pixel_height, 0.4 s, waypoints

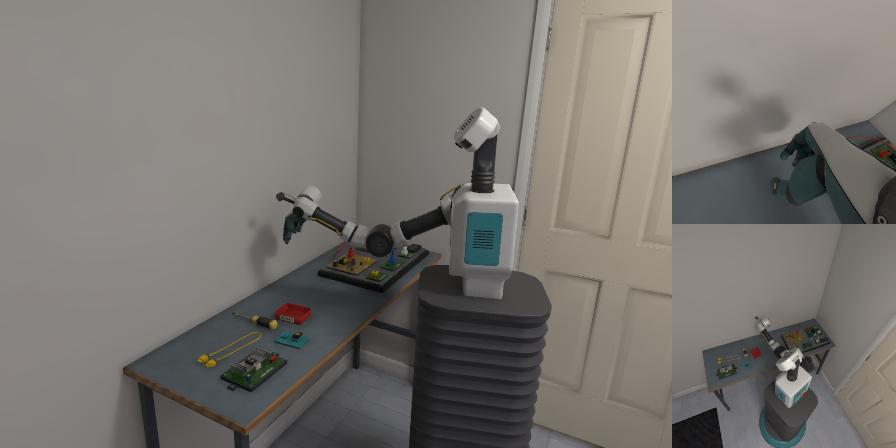R -190 655 1806, -27 95 -15, -28 7 96, 16, tips 15 25 125, 15 69 126, 6 43 74, -10 40 66, -22 39 59. Base. Camera 888, 0 31 95, 100 -1 0

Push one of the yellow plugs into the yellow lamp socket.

R285238233500500500501t500500500i500500500m500500500r500500499l500500500 B541608596
